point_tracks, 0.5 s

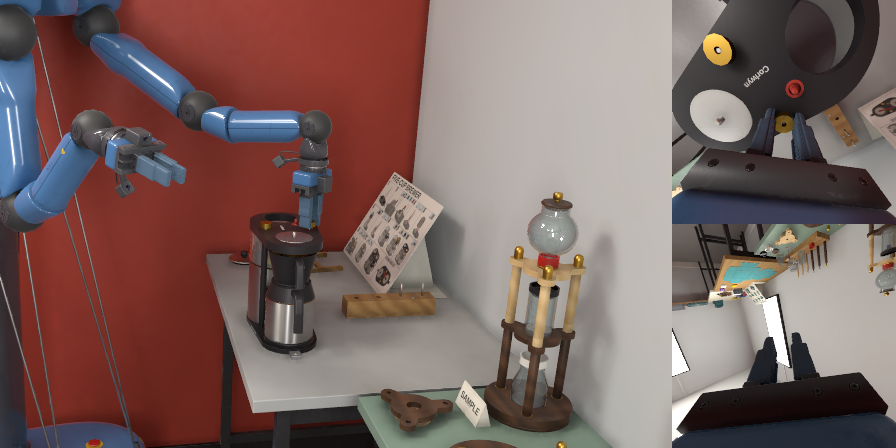R -283 -84 1354, 76 41 -50, 60 -18 78, 23. L -61 -7 1843, -7 96 28, 55 -20 81, 26. Base. Camera 781, 7 -96 -28
0: (126.7, 149.0, 1.414)
1: (161.0, 176.0, 1.337)
2: (180.2, 172.7, 1.371)
10: (311.9, 170.2, 1.810)
11: (314.5, 218.3, 1.862)
12: (303.3, 222.1, 1.825)
base: (0.000, 0.000, 0.000)

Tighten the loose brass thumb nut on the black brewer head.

0: (126.8, 149.0, 1.414)
1: (161.2, 176.2, 1.337)
2: (180.3, 172.9, 1.371)
10: (311.6, 170.4, 1.810)
11: (317.4, 221.1, 1.842)
12: (300.6, 219.7, 1.845)
